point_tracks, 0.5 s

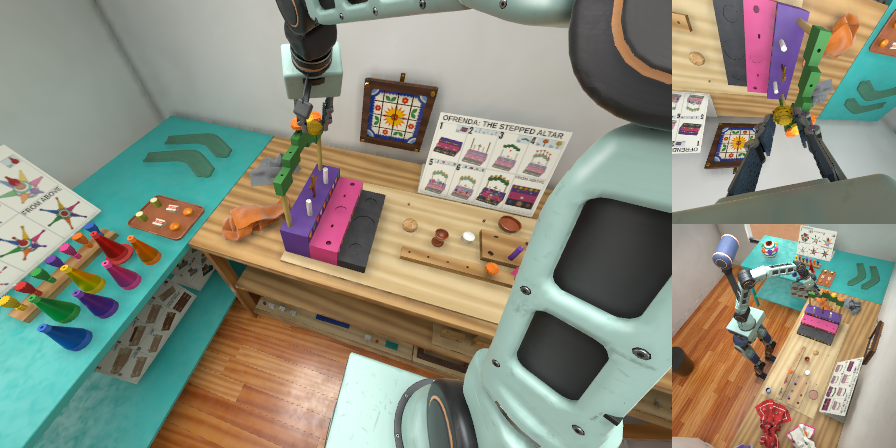R -48 -230 588, -6 17 98, -99 10 -8, 34. Base. Camera 751, 0 -62 -79
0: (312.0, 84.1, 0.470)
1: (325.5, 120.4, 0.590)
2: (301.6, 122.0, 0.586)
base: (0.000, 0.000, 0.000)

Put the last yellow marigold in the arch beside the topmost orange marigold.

0: (276.0, 91.0, 0.481)
1: (295.8, 125.3, 0.601)
2: (273.7, 126.7, 0.598)
